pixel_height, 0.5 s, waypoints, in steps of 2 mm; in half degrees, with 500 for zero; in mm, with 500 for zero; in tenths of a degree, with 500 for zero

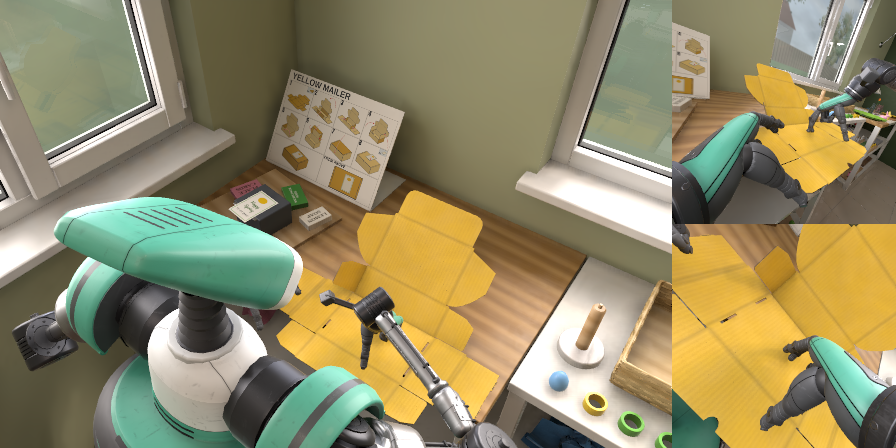R 72 1050 746, -8 98 -20, 35 22 91, 96, tips 15 -12 123, 24 105 124, 6 98 127, -10 40 67, -21 39 60. L -145 1028 840, 69 49 -53, -72 35 -61, 96, tips 15 12 123, 23 -106 124, 7 -106 125, -10 -40 66, -21 -39 60. Base. Camera 1886, -1 67 74, 100 1 0

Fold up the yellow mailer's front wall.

R369351410497500501500t500500500i500501500m501509498r500500500l500500501 L260363404505511469500t500500500m500500500r500500500l500500500 B500500500
